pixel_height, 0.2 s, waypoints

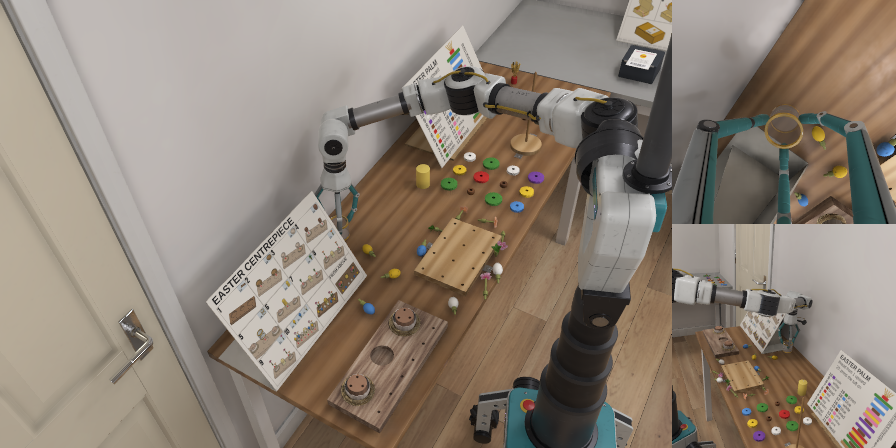R -123 1302 1304, -5 100 -6, 91 2 -42, 51, tips 0 -32 199, 28 16 200, -27 16 199. Base. Camera 1388, -7 70 71, 100 10 0

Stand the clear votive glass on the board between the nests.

R343203199501483499485t500509498i488493497m512493497 B500500500
